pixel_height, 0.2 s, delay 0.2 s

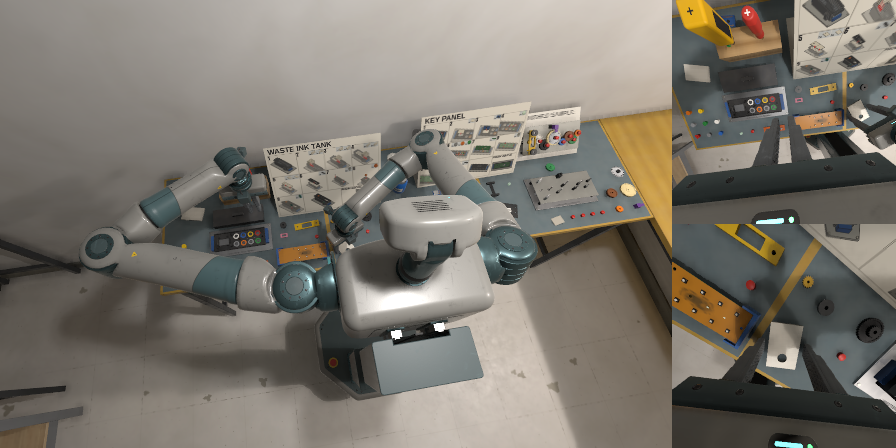R 25 1247 426, 0 100 0, 82 -1 58, 70. L -272 1005 471, 0 100 0, 99 0 16, 16. Base. Camera 1265, -1 92 38, 100 1 0

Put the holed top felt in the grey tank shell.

R344244015500500500460 L254207261 B500500500
